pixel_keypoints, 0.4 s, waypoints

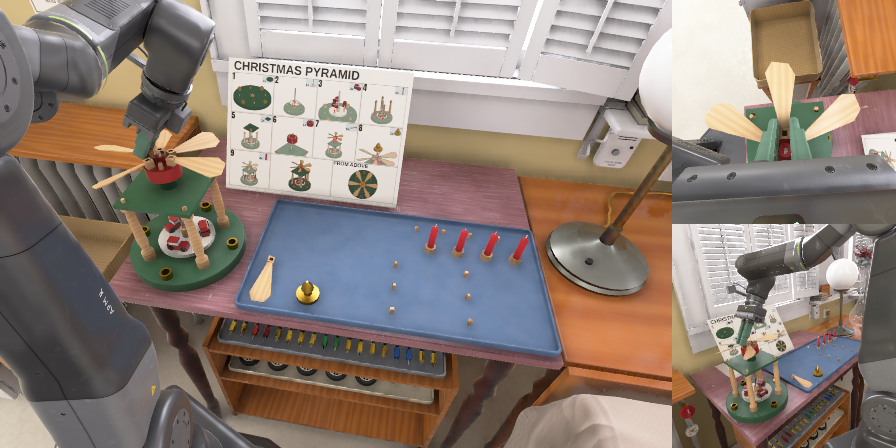R -328 -131 687, -54 55 64, 18 -66 73, 12. Base. Camera 643, 1 -71 -70

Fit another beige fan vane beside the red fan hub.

R327310503305394506314382500 B500500500
